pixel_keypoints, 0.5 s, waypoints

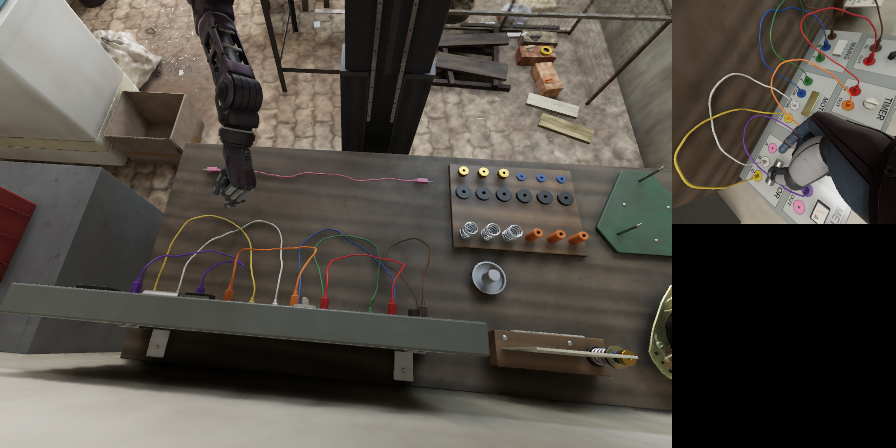R -230 -55 642, -71 60 37, 64 77 -2, 11, tips 13 23 104, 13 56 105, 5 37 62, -8 34 55, -18 33 50. Base. Camera 739, -3 -36 -93

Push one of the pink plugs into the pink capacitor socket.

R411385607379408636380429622t500500500i500499500m500500500r500500500l501501500
